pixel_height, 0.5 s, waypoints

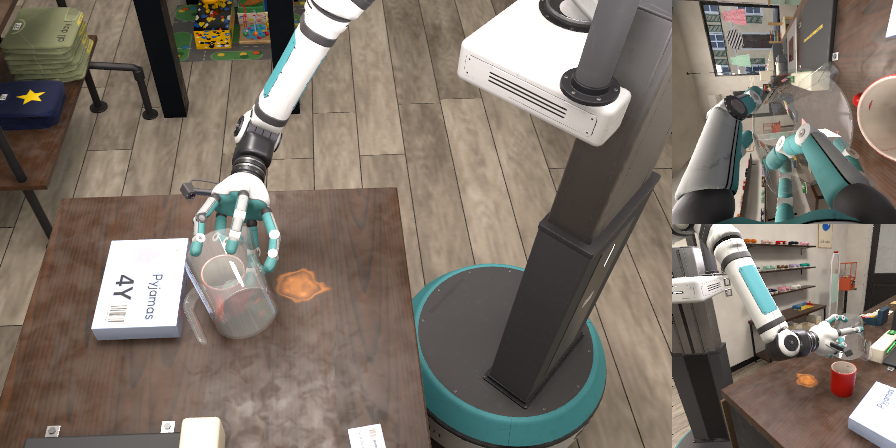R -183 858 664, -14 17 -98, 82 57 -1, 118, tips 0 -54 155, -17 6 113, 47 64 149, -38 57 152, -48 -16 153. Camera 1048, -1 76 65, 100 1 0

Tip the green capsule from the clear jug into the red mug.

R230255195506497503486t500523497i499500499m486476504r503494501l505502500
